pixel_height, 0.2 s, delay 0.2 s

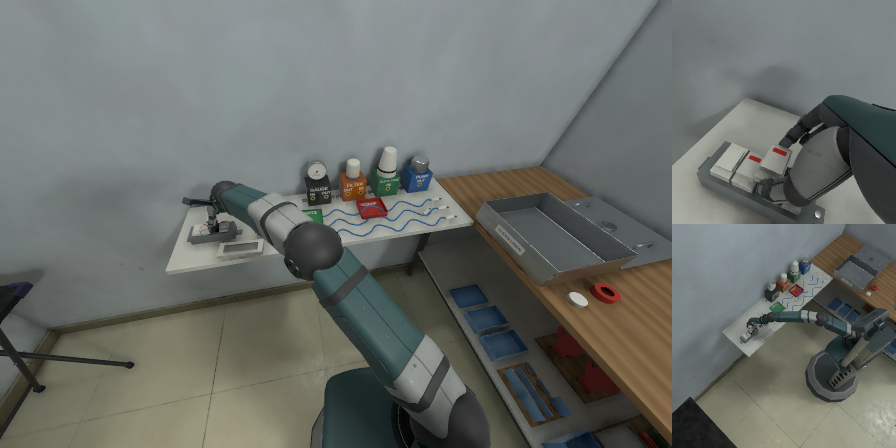R -432 538 564, -50 86 -11, -21 0 98, 27, tips 15 18 124, 15 75 125, 6 45 63. Base. Camera 623, 0 71 71, 100 0 0

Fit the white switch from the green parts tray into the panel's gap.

R214224053499501501485t501514498i501487497m500500500 B500500500
